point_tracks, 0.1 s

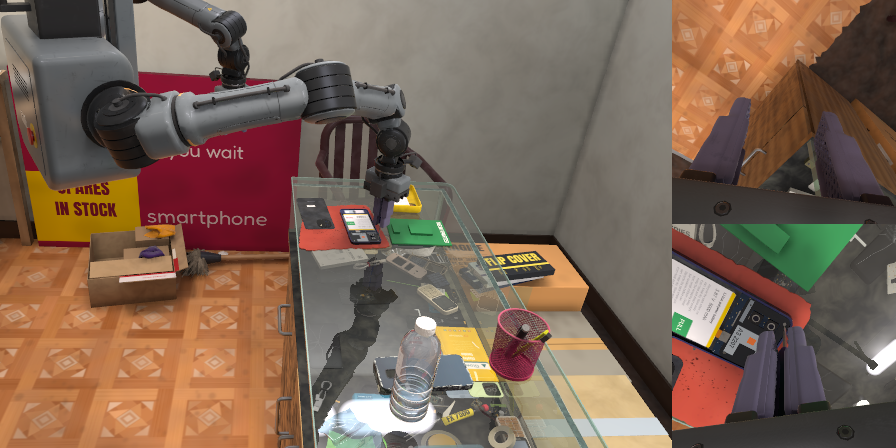R 108 -10 1435, -9 86 50, 78 37 -50, 9. L -296 -276 1747, -9 86 49, 82 -22 53, 50. Base. Camera 1723, 9 -86 -50
0: (387.4, 173.1, 1.375)
1: (375.6, 216.7, 1.442)
2: (385.7, 221.2, 1.428)
10: (232.5, 86.6, 1.687)
11: (243.3, 125.6, 1.765)
12: (221.1, 128.9, 1.728)
base: (0.000, 0.000, 0.000)

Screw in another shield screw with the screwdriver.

0: (386.6, 172.9, 1.376)
1: (375.7, 218.0, 1.437)
2: (384.1, 219.3, 1.435)
10: (232.5, 86.5, 1.687)
11: (243.3, 125.6, 1.765)
12: (221.1, 128.9, 1.728)
